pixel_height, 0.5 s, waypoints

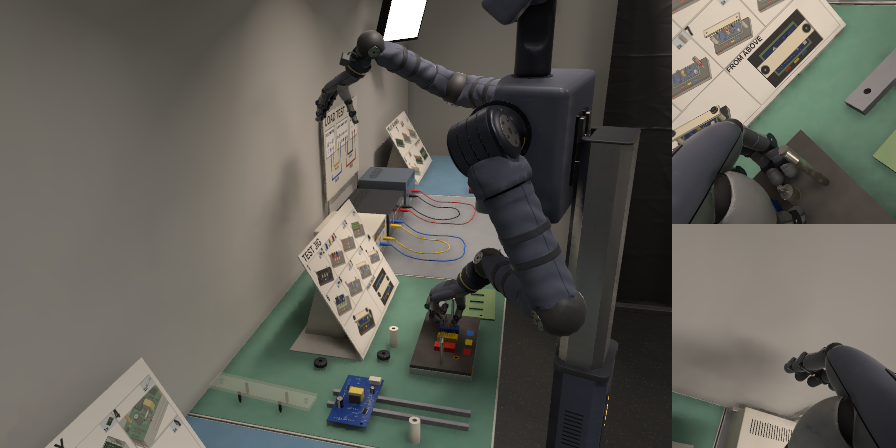R -12 311 1618, 0 100 0, -85 0 53, 96, tips 15 -12 123, 21 106 124, 4 106 125, -13 107 122, -28 104 102. L 249 779 1307, -1 100 5, 84 4 -54, 26, tips 15 -26 124, 24 -67 125, 6 -68 125, -10 -41 65, -22 -40 58. Base. Camera 822, -2 36 93, 100 5 0

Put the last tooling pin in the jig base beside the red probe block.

R336117511t500500500 L446304082500506500502t500501500i500499500m500499500r500501502l501501502 B500500500
